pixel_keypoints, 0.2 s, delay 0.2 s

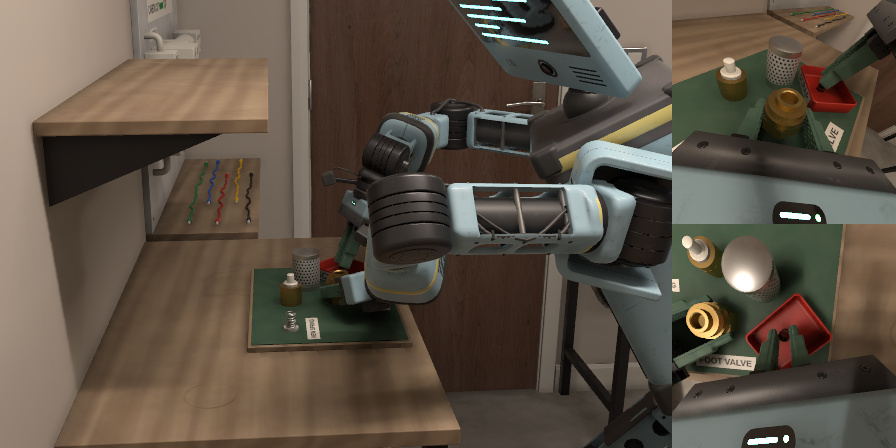R 14 66 1582, -37 92 14, -34 -27 90, 16. L 7 113 1485, -54 14 83, 82 -16 55, 49. Base. Camera 1423, 0 -96 -29

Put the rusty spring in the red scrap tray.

R531466501510558502504550499 L542586500517589498489600502 B500500500
